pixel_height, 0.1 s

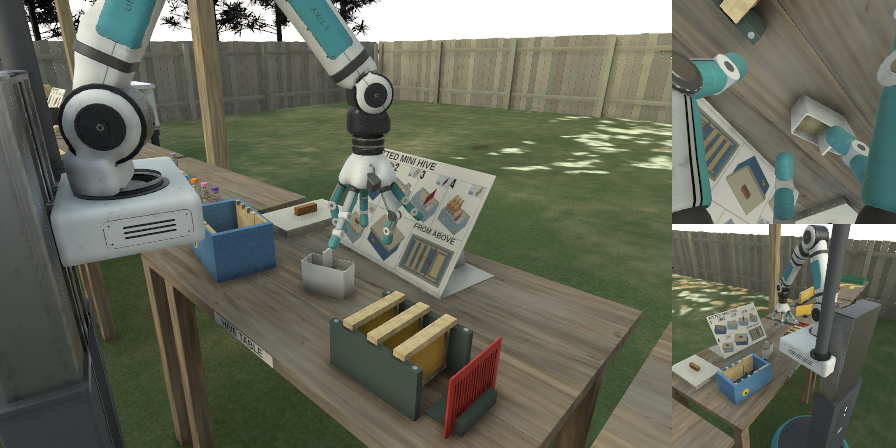R 55 321 793, 0 100 -1, -62 0 79, 82, tips 0 -56 147, 109 -35 133, 27 37 147, -27 37 147, -109 -35 133. Base. Camera 529, 0 37 93, 100 1 0

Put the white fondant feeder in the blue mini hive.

R360226205501493500480t500510500i504499496m493490500r507490500l496499496 B500500500
